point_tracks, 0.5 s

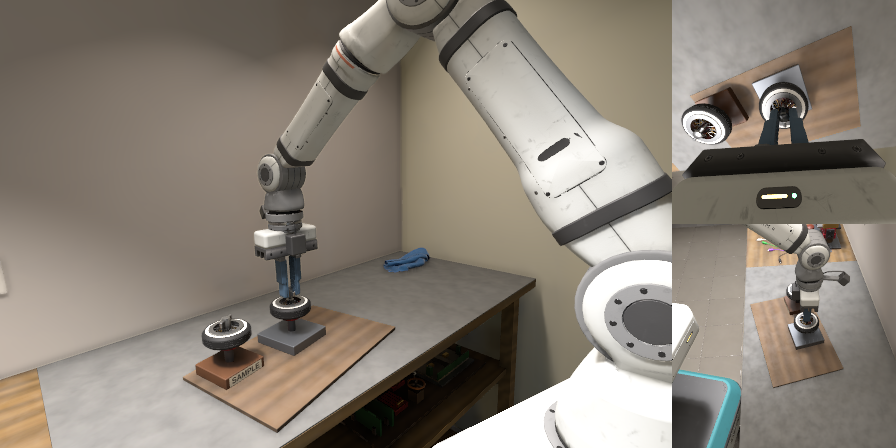R -90 126 713, 4 98 18, 79 -14 60, 14. Camera 362, -4 -98 -18
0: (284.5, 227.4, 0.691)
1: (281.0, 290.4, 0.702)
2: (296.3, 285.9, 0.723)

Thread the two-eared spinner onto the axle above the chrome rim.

0: (284.7, 231.2, 0.692)
1: (283.3, 293.2, 0.706)
2: (294.5, 290.1, 0.720)
